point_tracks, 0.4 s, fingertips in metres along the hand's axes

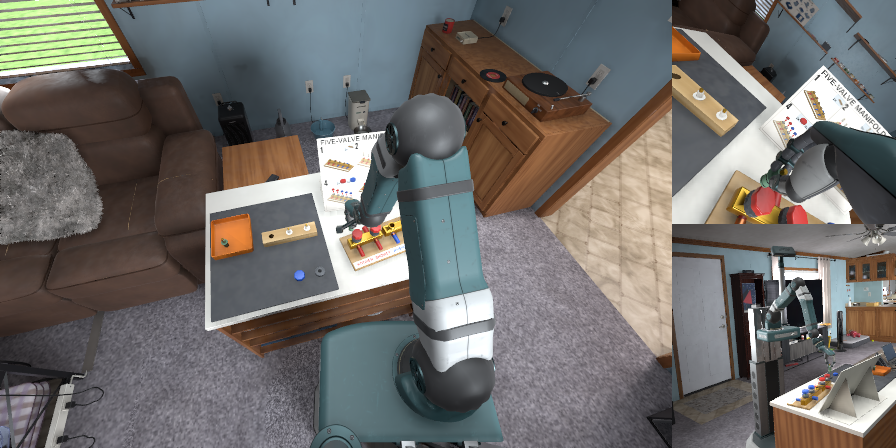R 54 -3 937, 1 56 83, -22 -81 54, 4, tips 15 37 124, 24 55 125, 7 57 125. Base. Head 0 56. Camera 1744, 0 -56 -83
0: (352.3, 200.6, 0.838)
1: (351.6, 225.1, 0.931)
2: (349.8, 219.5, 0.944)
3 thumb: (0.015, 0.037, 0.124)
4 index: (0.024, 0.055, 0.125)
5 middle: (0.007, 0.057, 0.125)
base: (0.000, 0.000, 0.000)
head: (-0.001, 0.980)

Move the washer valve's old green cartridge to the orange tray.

0: (318.5, 203.2, 0.834)
1: (321.4, 226.8, 0.929)
2: (319.2, 222.4, 0.939)
3 thumb: (0.016, 0.048, 0.120)
4 index: (0.022, 0.049, 0.123)
5 middle: (0.006, 0.052, 0.123)
head: (-0.004, 0.980)
